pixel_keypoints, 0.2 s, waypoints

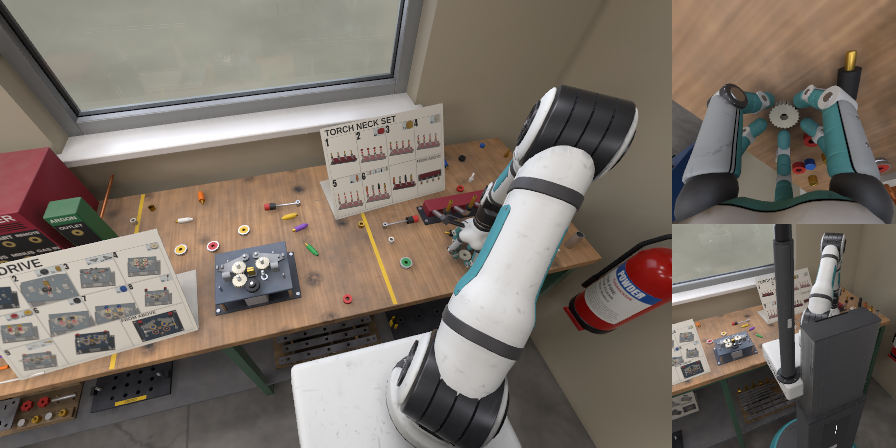R 400 90 976, 0 61 80, 97 -18 14, 46, tips 0 -31 146, 30 -9 146, 18 25 147, -18 25 147, -30 -10 146. Base. Camera 1702, 0 -60 -80

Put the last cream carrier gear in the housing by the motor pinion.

R642510504619546504635541503t500502500i497501500m498497500r502497500l502501500 B500501500
